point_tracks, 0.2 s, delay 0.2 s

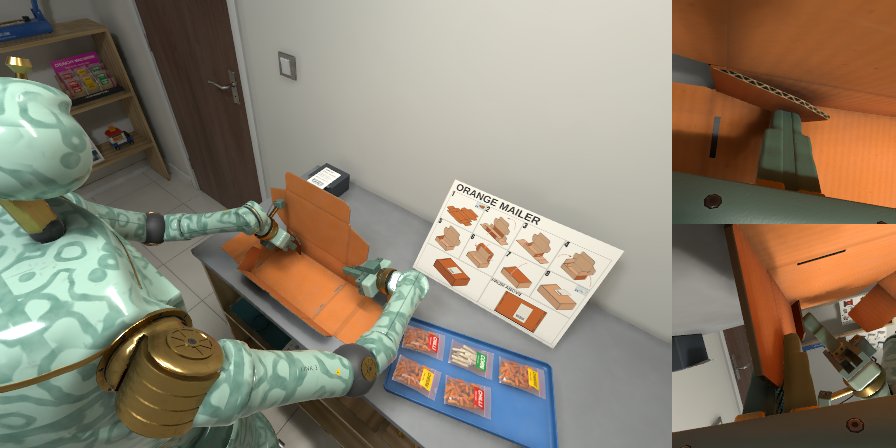R 36 132 962, -73 -13 67, -63 51 -59, 3. L -139 70 1045, 43 41 80, 72 39 -58, 0. Base. Camera 1657, 2 -70 -71
0: (381.4, 278.2, 0.882)
1: (349.8, 266.0, 0.969)
2: (345.1, 270.5, 0.955)
10: (268.8, 230.3, 0.948)
11: (293.2, 246.5, 1.039)
12: (289.1, 243.8, 1.051)
base: (0.000, 0.000, 0.000)

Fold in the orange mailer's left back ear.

0: (381.2, 278.3, 0.882)
1: (349.3, 266.3, 0.968)
2: (345.2, 270.4, 0.956)
10: (246.1, 235.3, 0.877)
11: (272.7, 252.1, 0.971)
12: (268.4, 249.1, 0.982)
